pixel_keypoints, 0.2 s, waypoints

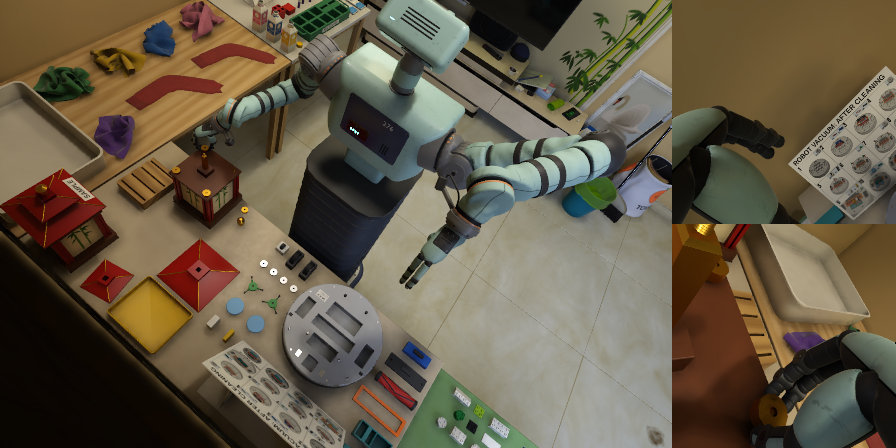R -451 -264 1362, -22 49 84, -97 -15 -17, 18, tips 12 23 104, 20 54 105, 6 53 105. L 164 81 797, -23 49 84, 59 -62 52, 81, tips 13 10 103, 18 -89 104, 3 -90 105. Base. Camera 1320, 22 -48 -85

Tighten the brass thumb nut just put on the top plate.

R367348499376386501361384497t500498500i500500500m500501500 L607519500591535500568586500 B500500500
